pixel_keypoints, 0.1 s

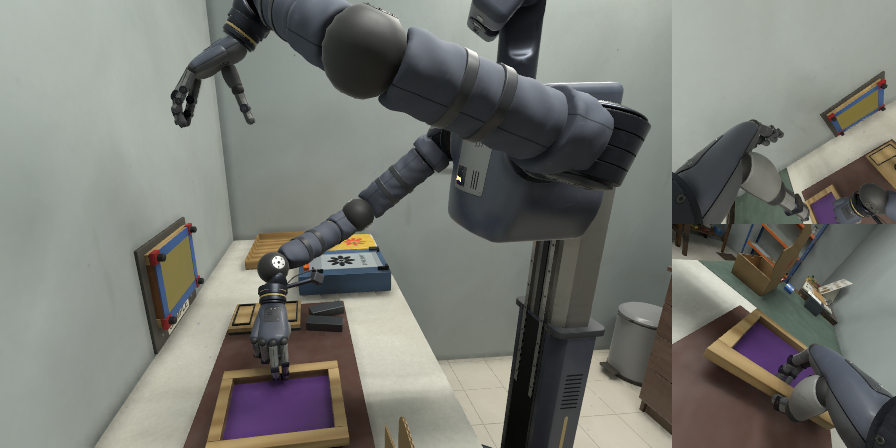R -115 308 732, 4 99 14, 8 14 -99, 17, tips 15 30 124, 24 62 126, 7 62 126, -10 42 56, -22 41 51. L -219 -194 640, 3 96 28, 100 -5 7, 96, tips 15 12 123, 21 -106 124, 4 -106 125, -13 -107 122, -28 -104 102. Camera 556, -3 -96 -28

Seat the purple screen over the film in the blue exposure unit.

R441634501446710490444720510t502520492i498488496m499489495r500502499l500500500 L373236500
